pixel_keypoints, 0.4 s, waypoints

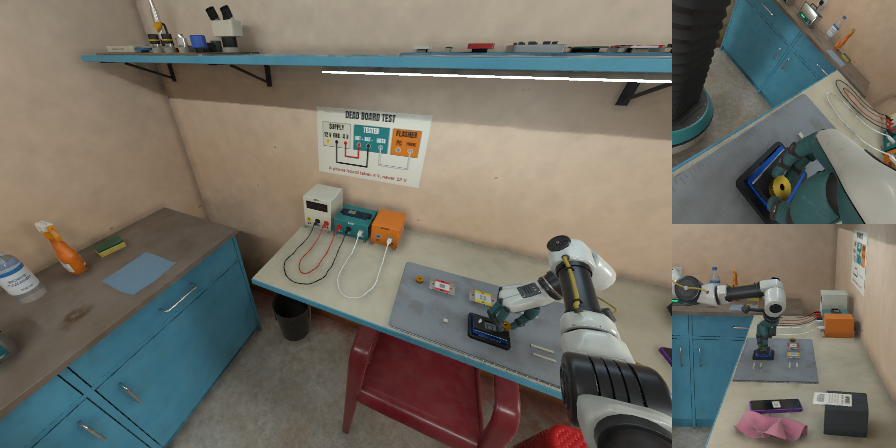R 448 265 669, 0 82 57, -99 -6 9, 18, tips 15 30 124, 24 63 125, 6 64 125, -10 43 56, -22 42 51. Base. Camera 653, 0 -82 -57

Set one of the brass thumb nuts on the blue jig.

R686605506672652505662648505t501512496i499493498m500494498r500500500l501499500 B500500500
